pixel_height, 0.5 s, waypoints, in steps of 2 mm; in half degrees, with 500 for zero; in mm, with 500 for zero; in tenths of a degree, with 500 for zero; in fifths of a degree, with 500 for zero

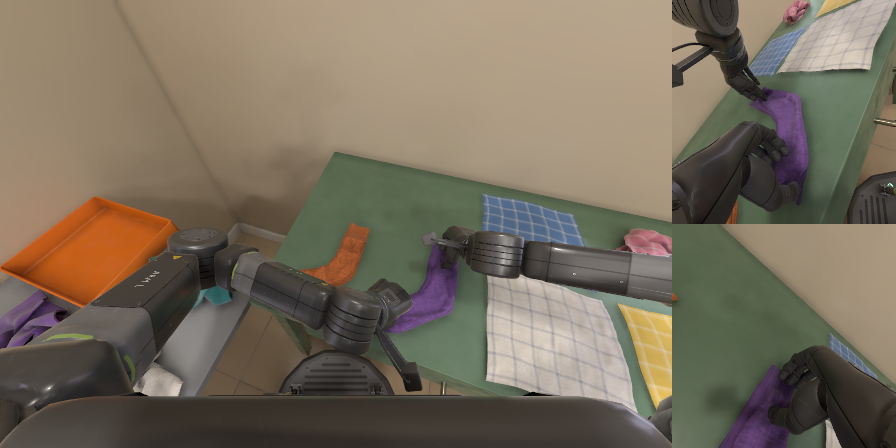R 282 535 299, 0 100 0, 29 0 96, 39, tips 15 20 125, 21 74 125, 4 74 125, -13 74 122, -28 76 109. L 113 534 145, 0 100 0, -78 0 -62, 38, tips 15 -20 124, 21 -73 125, 4 -73 125, -13 -74 122, -28 -76 109. Base. Head 0 52. Camera 1414, 0 80 60, 100 0 0

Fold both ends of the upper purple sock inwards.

R459242467500500500499t500500500i500499500m501500500r500500500l500499500 L383307464500514500501t500500500i500500500m500500500r500501500l500500500 B500500500
